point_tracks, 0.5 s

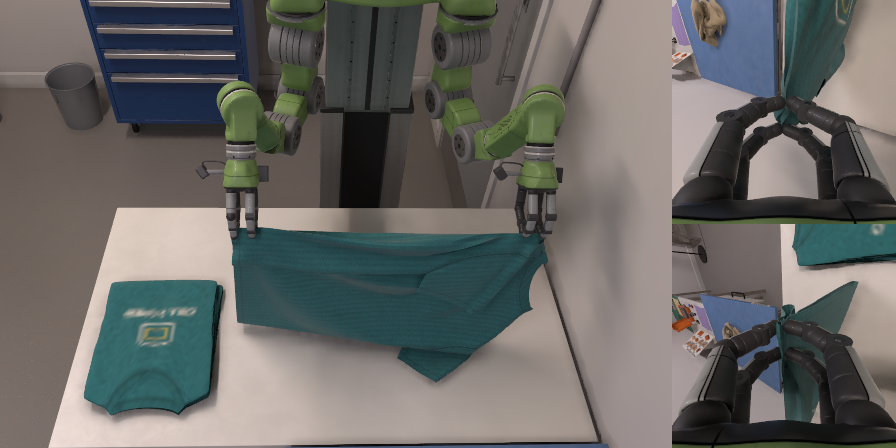R -188 16 1253, -1 98 21, -4 -21 98, 1, tips 18 -10 145, 18 7 143, -18 8 144, -18 -8 145. L 408 17 1275, -1 98 21, -3 -21 98, 0, tips 18 9 144, 18 -6 144, -18 -8 144, -18 6 143. Base. Camera 1336, 3 -66 -75
0: (240.9, 172.0, 1.227)
1: (241.9, 231.8, 1.243)
2: (243.0, 229.5, 1.263)
3: (0.018, -0.010, 0.145)
4: (0.018, 0.007, 0.143)
5: (-0.018, 0.008, 0.144)
6: (-0.018, -0.008, 0.145)
10: (536.8, 173.4, 1.249)
11: (530.6, 230.0, 1.284)
12: (534.0, 232.2, 1.265)
13: (0.018, 0.009, 0.144)
14: (0.018, -0.006, 0.144)
15: (-0.018, -0.008, 0.144)
16: (-0.018, 0.006, 0.143)
base: (0.000, 0.000, 0.000)

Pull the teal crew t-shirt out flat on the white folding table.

0: (242.0, 172.9, 1.245)
1: (243.0, 231.8, 1.263)
2: (244.1, 229.4, 1.282)
3: (0.018, 0.022, 0.124)
4: (0.018, -0.033, 0.113)
5: (-0.018, -0.034, 0.112)
6: (-0.018, 0.034, 0.112)
10: (533.7, 174.0, 1.266)
11: (527.3, 229.6, 1.303)
12: (530.6, 231.9, 1.284)
13: (0.018, -0.020, 0.125)
14: (0.018, 0.033, 0.113)
15: (-0.018, 0.033, 0.113)
16: (-0.018, -0.033, 0.113)
